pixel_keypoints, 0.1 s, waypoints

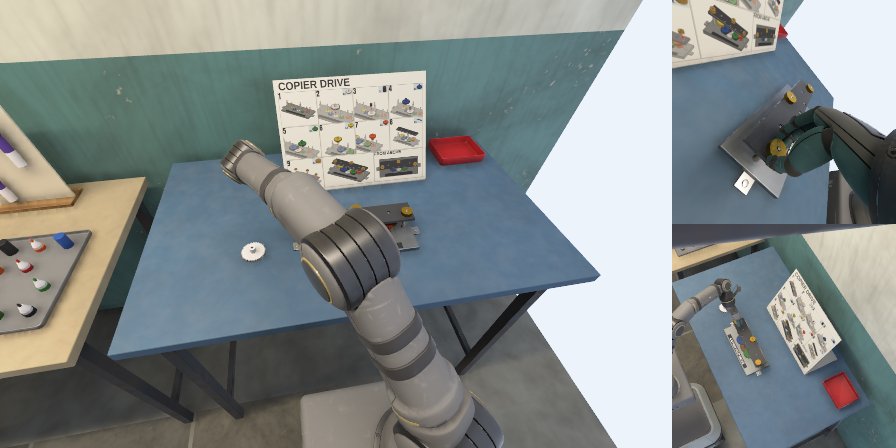R -64 -5 693, 0 68 73, 98 -14 14, 20, tips 13 23 104, 20 56 105, 5 56 105. Base. Head -9 47. Camera 574, 0 -69 -73

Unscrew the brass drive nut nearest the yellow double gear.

R468434500467499495476490505t501517495i499491498m500492498 B500500500 E499499
